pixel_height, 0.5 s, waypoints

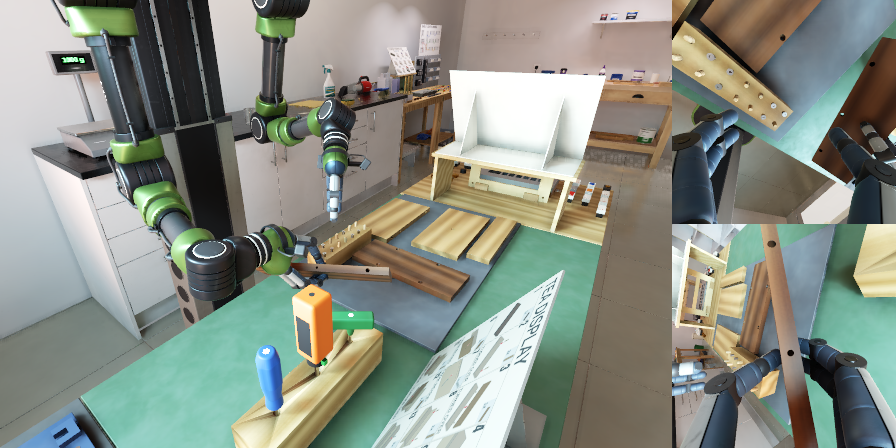R -39 413 599, 66 64 40, -20 65 -73, 8, tips 0 -9 143, 12 16 146, -12 16 146. L -9 367 779, -4 97 -25, 0 -25 -97, 100, tips 0 59 146, 12 -58 147, -12 -58 147. Base. Camera 534, -1 46 89, 100 1 0

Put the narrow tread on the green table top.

R328253134517509495492t500533477i500463478m500465480 L350220173465526502510t500505500i500495500m500495500 B500500500
